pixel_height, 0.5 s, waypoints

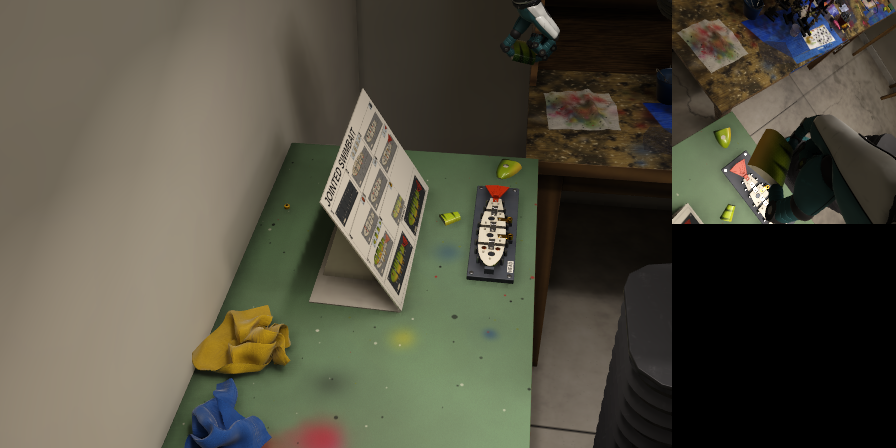R 344 876 1611, -34 94 -5, 93 35 13, 29, tips 16 17 111, 16 76 111, 6 46 62, -10 43 56, -22 42 51. Base. Camera 1226, -3 63 78, 100 5 0

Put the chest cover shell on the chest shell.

R500112249475559508485t500509498i501491498m500500500r500500500l501499501 B500500500
